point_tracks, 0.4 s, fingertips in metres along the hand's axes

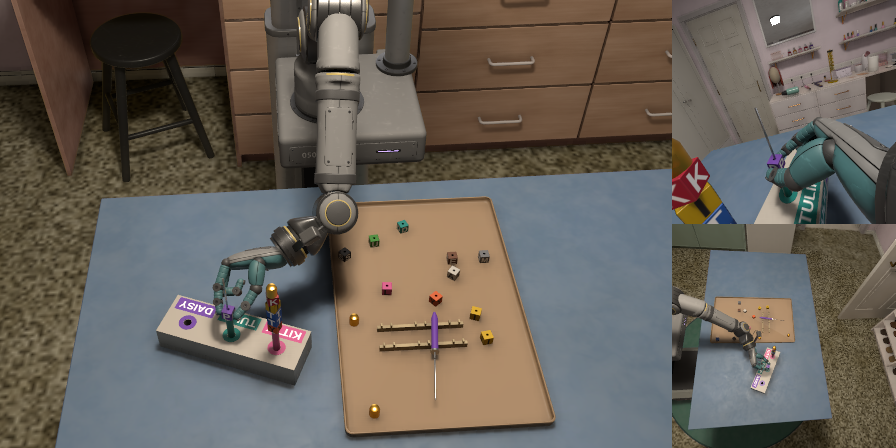R -158 126 1158, -29 92 -26, -95 -25 17, 8, tips 13 24 105, 13 51 106, 5 38 55. Base. Camera 1852, 0 -70 -71
0: (253.3, 233.1, 1.190)
1: (236.4, 311.3, 1.156)
2: (218.8, 306.2, 1.161)
3 thumb: (0.013, 0.024, 0.105)
4 index: (0.013, 0.051, 0.106)
5 middle: (0.005, 0.038, 0.055)
base: (0.000, 0.000, 0.000)

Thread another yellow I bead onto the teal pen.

0: (253.2, 233.2, 1.190)
1: (238.5, 311.9, 1.155)
2: (216.7, 305.7, 1.161)
3 thumb: (0.012, 0.020, 0.105)
4 index: (0.013, 0.058, 0.106)
5 middle: (0.005, 0.037, 0.059)
